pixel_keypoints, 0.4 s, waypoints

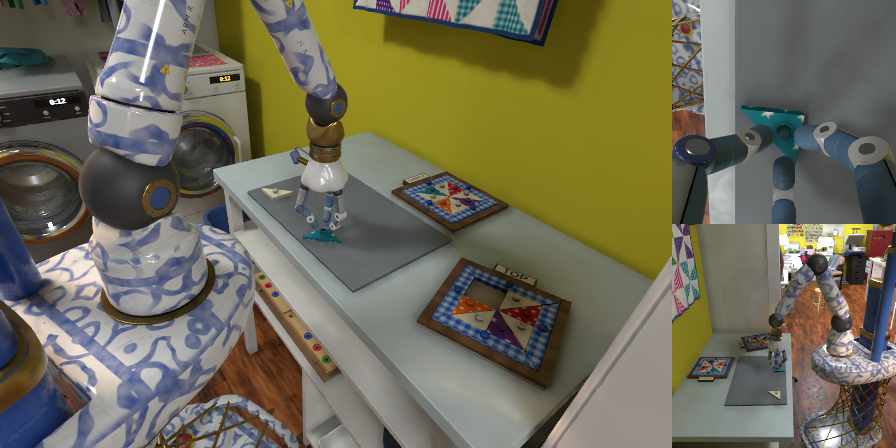R -26 -6 830, -4 82 58, 97 -10 21, 20, tips 0 -18 146, 15 9 146, -16 9 146. Base. Camera 520, 4 -82 -57

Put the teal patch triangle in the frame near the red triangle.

R488430512478506511494504510t500501500i500500500m500500500 B500500500
